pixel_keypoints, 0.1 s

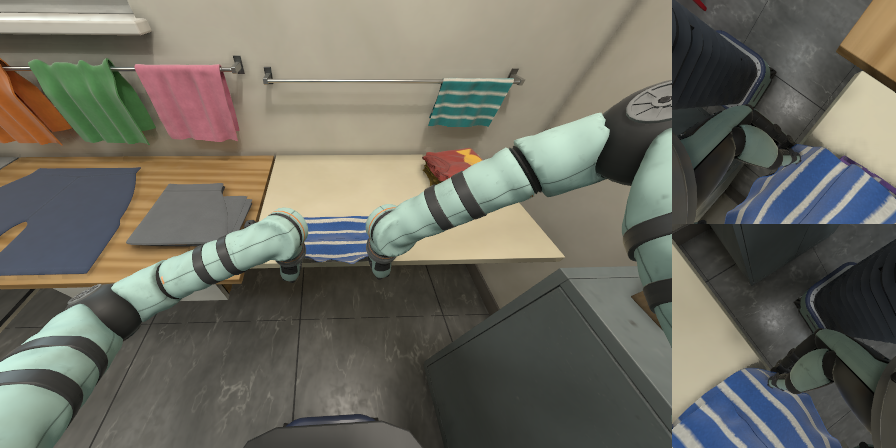R 96 87 577, -14 -10 98, 12 99 12, 0, tips 13 29 106, 17 41 105, 6 41 107. L -102 92 570, 6 -12 99, 7 -99 -12, 0, tips 13 -29 106, 19 -40 105, 4 -41 106. Base. Head -3 34. Camera 1272, 1 -67 -74

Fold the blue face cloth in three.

R553555497536540501536551497t503524490i499486494m498491495 L445561495459542500459555495t502475490i497513494m500506496 B500500500
